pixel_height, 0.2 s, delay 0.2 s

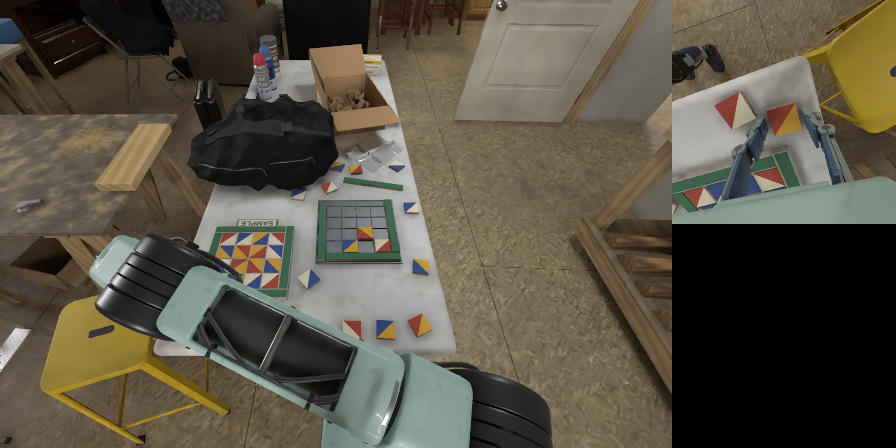R -414 772 327, 1 100 0, -100 1 6, 61. Base. Camera 800, 0 77 64, 100 0 0

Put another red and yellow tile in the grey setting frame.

R181314027500500500484 B500500500
